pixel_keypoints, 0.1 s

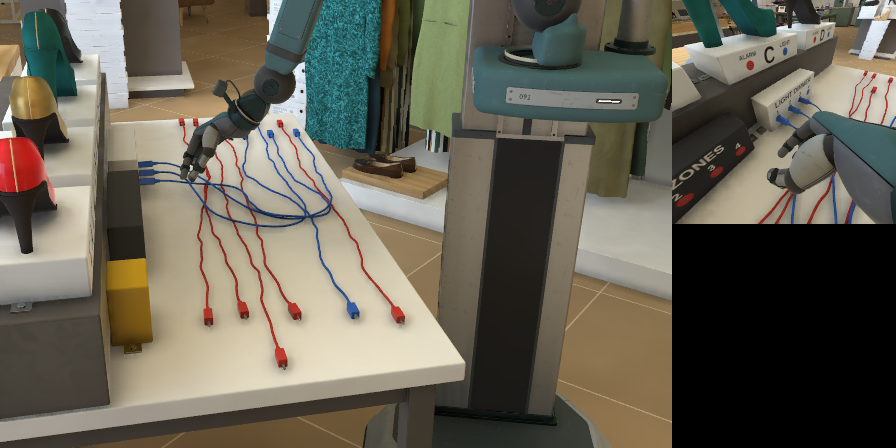R -275 -94 1545, -44 89 -14, -55 -15 82, 10, tips 15 29 124, 15 65 125, 6 44 74. Base. Camera 628, 2 -91 -41

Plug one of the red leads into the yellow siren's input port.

R386352469363441470356438466t500500500i500500500m500500500 B500500500
